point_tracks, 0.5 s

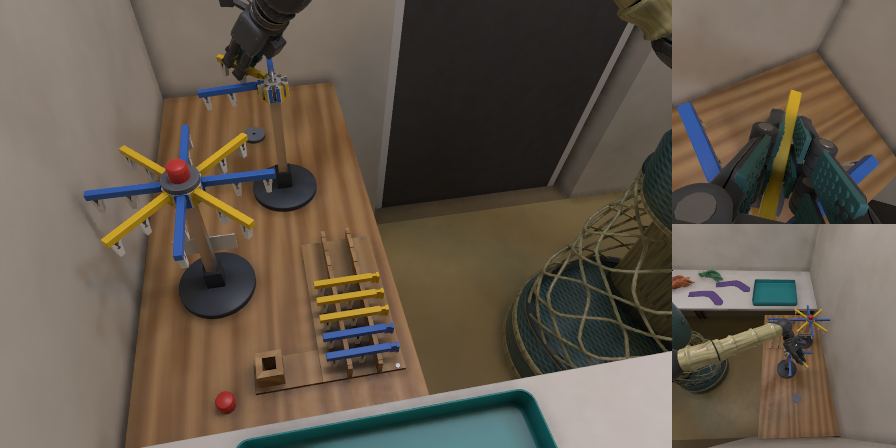R -190 -315 894, -50 24 83, 57 -63 53, 11. Base. Camera 1497, 0 -65 -76
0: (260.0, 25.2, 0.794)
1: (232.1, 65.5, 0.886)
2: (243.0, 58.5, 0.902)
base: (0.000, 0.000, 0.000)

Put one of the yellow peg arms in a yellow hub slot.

0: (260.5, 29.7, 0.800)
1: (234.7, 68.1, 0.895)
2: (241.7, 63.5, 0.905)
